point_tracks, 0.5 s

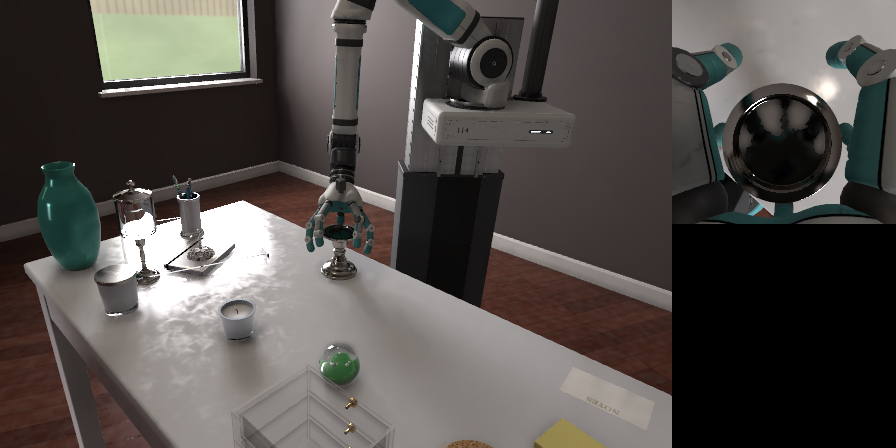R 7 51 1089, -5 97 -22, -57 15 81, 120, tips 0 -68 147, 65 -21 147, 40 55 147, -40 55 147, -65 -21 147. Camera 564, 3 -91 -41
0: (340.3, 195.0, 1.115)
1: (356.3, 241.2, 1.032)
2: (321.4, 248.2, 1.145)
3: (0.000, -0.068, 0.147)
4: (0.065, -0.021, 0.147)
5: (0.040, 0.055, 0.147)
6: (-0.040, 0.055, 0.147)
7: (-0.065, -0.021, 0.147)

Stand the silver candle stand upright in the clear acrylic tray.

0: (340.3, 195.0, 1.115)
1: (351.3, 242.1, 1.047)
2: (325.6, 247.3, 1.131)
3: (0.000, -0.043, 0.147)
4: (0.042, -0.014, 0.147)
5: (0.030, 0.042, 0.150)
6: (-0.031, 0.043, 0.147)
7: (-0.050, -0.016, 0.150)
